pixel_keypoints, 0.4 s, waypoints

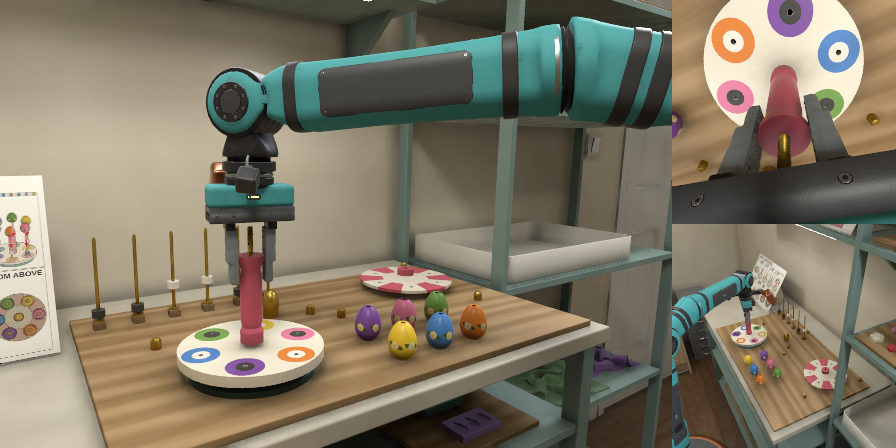R -116 67 671, -1 99 15, -93 4 -36, 35. Base. Camera 318, 1 -99 -16

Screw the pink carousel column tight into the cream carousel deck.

R413441501429576468400567535 B500500500
